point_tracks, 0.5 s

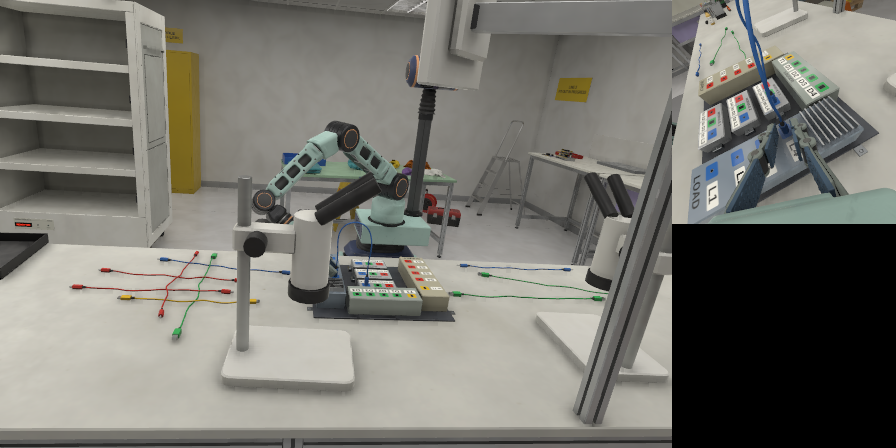R -16 131 1291, 71 69 10, -17 32 -93, 23. Base. Camera 606, 8 -95 -31
0: (301.1, 239.0, 1.279)
1: (331.1, 263.5, 1.311)
2: (328.5, 269.4, 1.271)
base: (0.000, 0.000, 0.000)

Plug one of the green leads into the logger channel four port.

0: (300.7, 222.4, 1.262)
1: (326.1, 251.6, 1.301)
2: (323.2, 257.1, 1.261)
